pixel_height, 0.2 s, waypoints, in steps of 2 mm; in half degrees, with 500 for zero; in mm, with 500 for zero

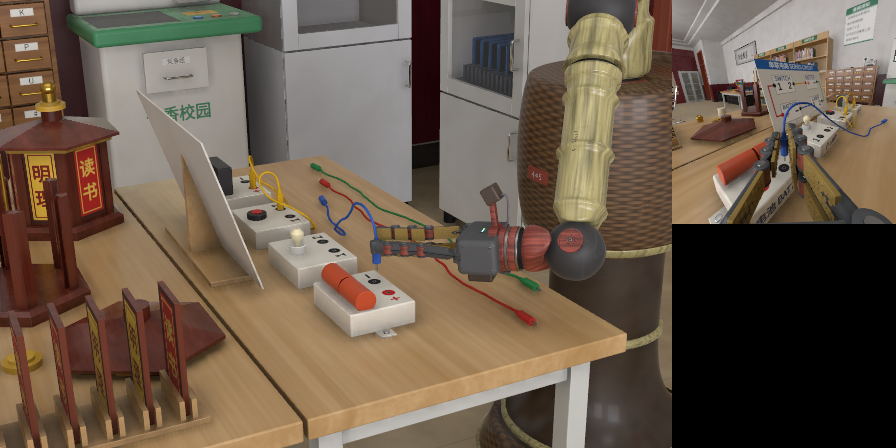R 58 529 1344, -92 9 38, 38 1 92, 12. Camera 1407, -1 35 94, 100 3 0

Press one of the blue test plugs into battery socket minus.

R384244438500500500488
